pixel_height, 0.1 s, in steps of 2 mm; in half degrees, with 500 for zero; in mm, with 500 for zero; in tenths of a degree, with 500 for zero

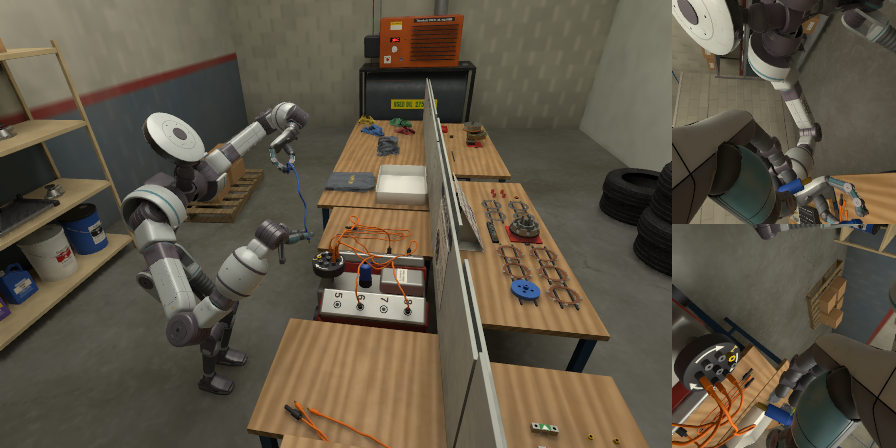R -157 794 1234, 77 28 58, -64 42 65, 40, tips 21 28 153, 33 88 154, 9 88 154. L -231 574 1429, 32 64 -70, 91 0 41, 8, tips 22 -44 153, 34 -73 155, 9 -72 154. Base. Camera 1148, -2 52 85, 100 4 0

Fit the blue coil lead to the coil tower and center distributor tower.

R305233177501500499491t500505500i500496500m500496500 L286166287500500500492t502482494i499509497m499508496 B500500500
